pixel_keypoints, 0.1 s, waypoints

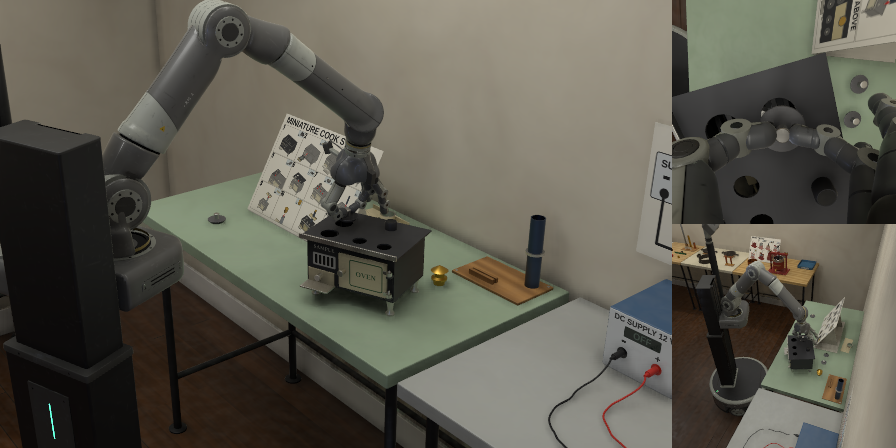R 28 -26 2185, -11 80 59, 75 -32 58, 10, tips 0 -19 157, 30 94 176, 0 15 160, -30 94 176. Base. Camera 1057, 0 -91 -41

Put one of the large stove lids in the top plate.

R514422503504486504509483502t500505498i500500500m500491496r500501500 B499500500
